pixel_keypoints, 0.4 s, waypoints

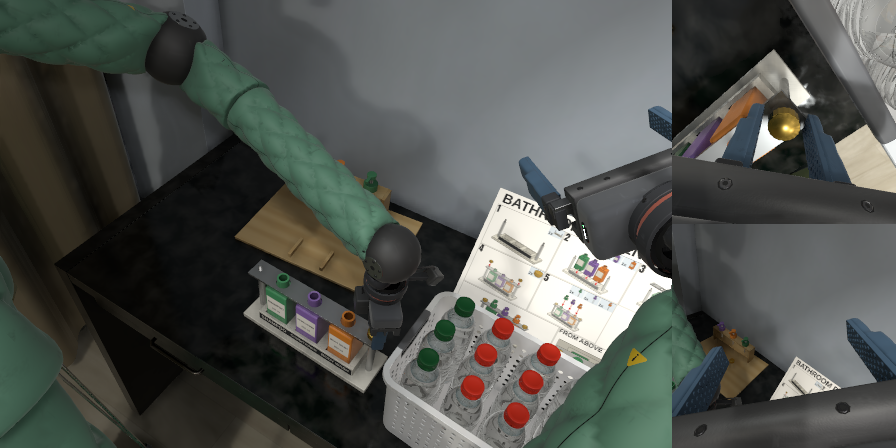R 239 -71 466, -4 -54 84, 91 -36 -19, 110. L 71 191 888, -5 71 71, 6 71 -70, 38. Base. Camera 896, 5 -71 -71

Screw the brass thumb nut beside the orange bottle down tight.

R832484500686423500827341500 L547597499553671510525647489 B500500500
